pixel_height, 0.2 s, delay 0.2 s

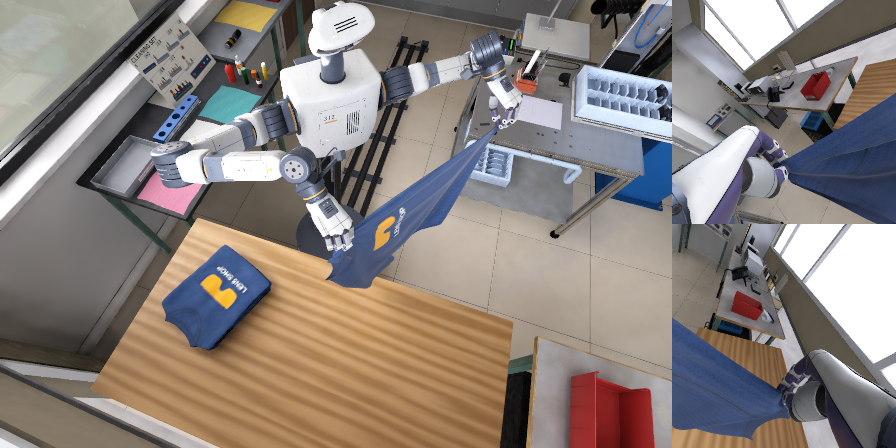R 10 777 380, 11 99 -13, 62 -17 -77, 0, tips 9 52 119, 18 57 125, 4 63 127, -12 53 122, -28 55 109. L 490 778 770, 11 99 -13, -62 17 76, 0, tips 13 -51 119, 19 -60 126, 3 -57 124, -12 -52 122, -28 -54 109. Base. Camera 1333, -1 88 48, 100 1 0

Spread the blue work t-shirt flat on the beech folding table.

R351220558497506498500t511524486i502480491m501485493r500500500l500500500 L509116557497506497500t506476485i501525489m501510496r500500500l500500500 B500500500
